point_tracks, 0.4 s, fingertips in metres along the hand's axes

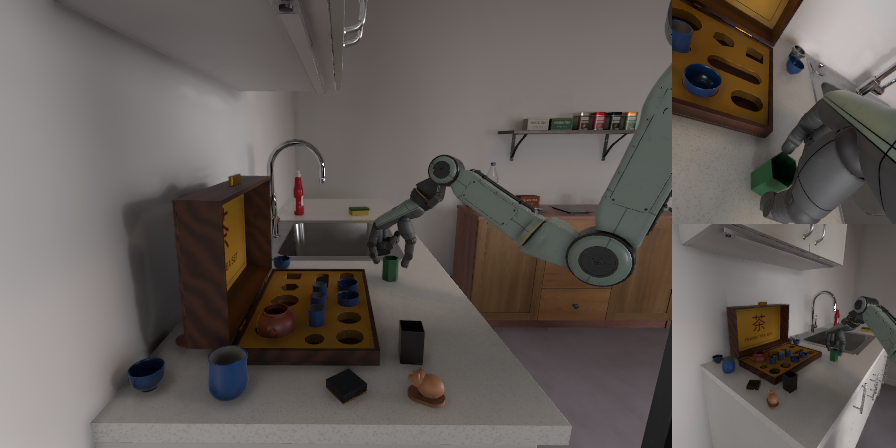R 141 92 902, 0 97 23, -92 -9 39, 34, tips 19 19 148, 20 93 150, 7 52 89, -14 48 80. Base. Camera 354, 0 -97 -23
0: (390.8, 213.1, 0.874)
1: (399.7, 259.8, 0.891)
2: (379.2, 257.1, 0.913)
3 thumb: (0.019, 0.019, 0.148)
4 index: (0.020, 0.093, 0.150)
5 middle: (0.007, 0.052, 0.089)
6 ring: (-0.014, 0.048, 0.080)
base: (0.000, 0.000, 0.000)

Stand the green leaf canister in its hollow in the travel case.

0: (390.9, 213.7, 0.875)
1: (398.6, 260.2, 0.893)
2: (380.2, 257.7, 0.912)
3 thumb: (0.019, 0.024, 0.148)
4 index: (0.020, 0.088, 0.150)
